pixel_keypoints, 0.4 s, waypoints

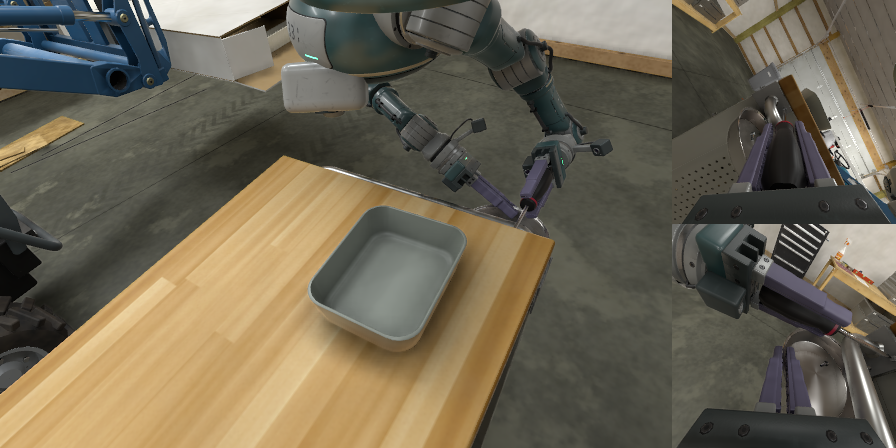R 332 -27 760, 74 67 -11, -46 38 -80, 5. L 335 -38 690, -56 62 -54, -43 -78 -45, 32. Camera 1395, -14 -71 -69

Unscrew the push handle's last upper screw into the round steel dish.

R624416500673475496672480502 L710407498685461520697468477
